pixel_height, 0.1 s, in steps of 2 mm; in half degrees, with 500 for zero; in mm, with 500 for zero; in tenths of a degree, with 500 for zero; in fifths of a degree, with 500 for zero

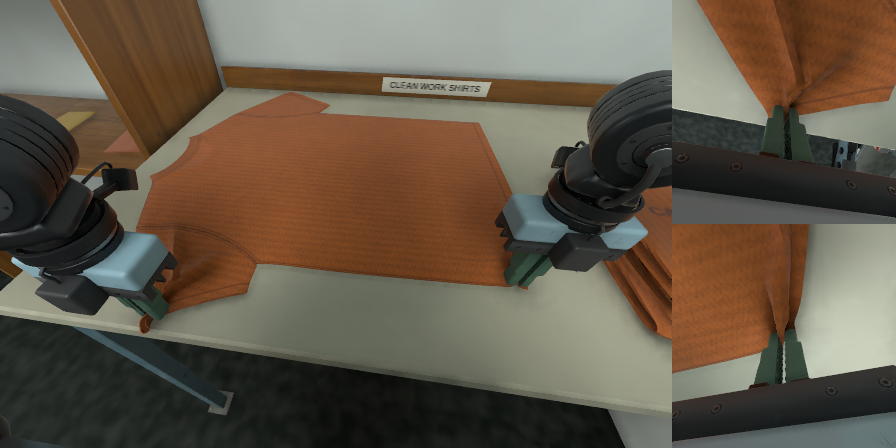R 246 309 196, 1 100 0, 99 -1 -13, 5. L -226 309 150, 0 100 0, 99 0 -14, 4. Base. Head 8 47. Camera 1144, 0 73 69, 100 0 0

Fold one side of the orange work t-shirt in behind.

R516276416500500500502 L152307416500500500497 E502495
